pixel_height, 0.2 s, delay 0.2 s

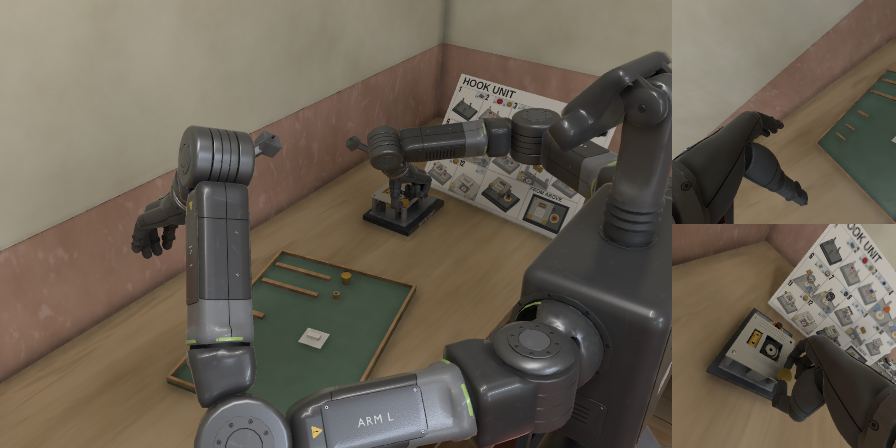R 152 779 1257, 1 100 0, 65 0 76, 8, tips 18 31 107, 18 64 108, 7 44 63, -10 43 56, -22 42 51. L -209 520 706, 0 100 0, 78 0 -63, 96, tips 15 12 123, 21 -106 124, 4 -106 125, -13 -107 122, -28 -104 102. Base. Camera 845, -1 55 84, 100 1 0

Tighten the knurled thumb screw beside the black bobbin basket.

R403205066499440501501t500499500i500500500m500500500r500499500l500500500 L188258325 B500500500
